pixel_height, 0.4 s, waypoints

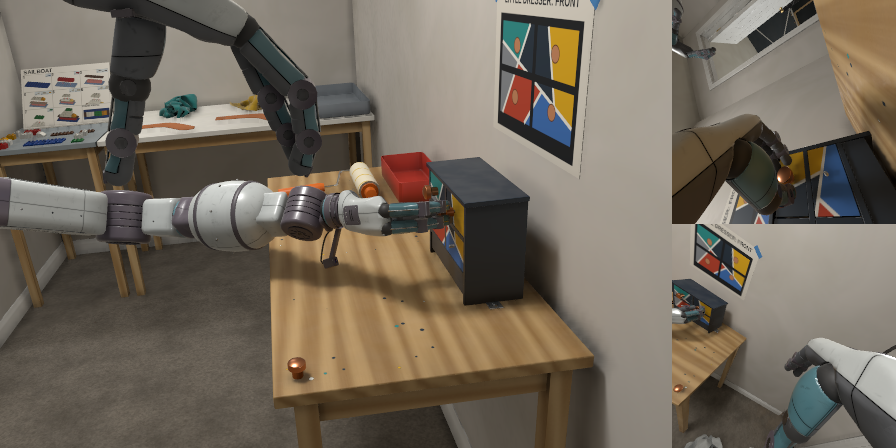R -110 122 458, 0 100 0, 99 0 10, 119, tips 21 -14 152, 30 130 154, 6 130 155. L 146 383 954, 99 0 11, -10 34 93, 29, tips 21 -33 153, 34 -82 154, 9 -82 154. Base. Camera 536, -3 38 93, 100 7 0

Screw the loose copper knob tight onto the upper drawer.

R208155415500500500500t500500500 L435213153501500500489t500494500i500507500m500508500 B500500500
